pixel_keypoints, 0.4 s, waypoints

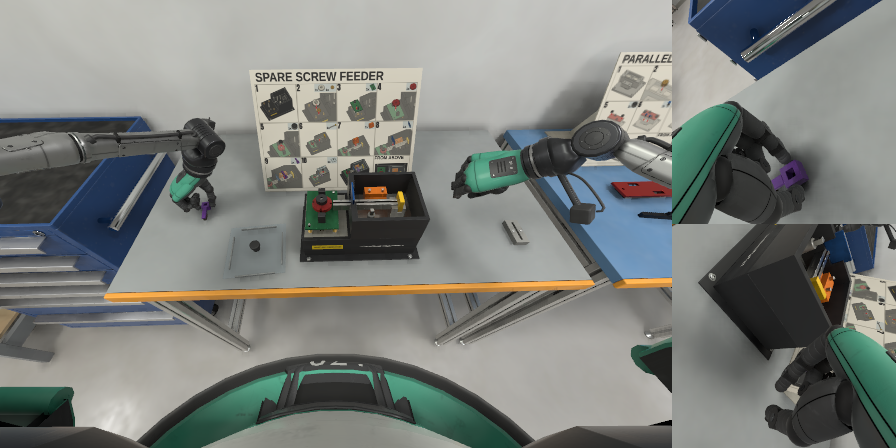R 291 -66 545, 7 19 98, -100 2 7, 6, tips 15 32 124, 15 62 126, 7 44 74, -9 40 66, -22 39 60. L -357 -53 656, 8 57 82, 98 -20 5, 12, tips 15 -28 124, 15 -66 126, 6 -43 74, -10 -40 66, -21 -39 60. Base. Head 0 52. Camera 1413, 0 -59 -80

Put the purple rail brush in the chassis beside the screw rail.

R658424500635455500620455501t500500500i500500500m500500499r500500499l500500500 L340418494372467494363469495t500496500i501508500m500500500r500500499l500500500
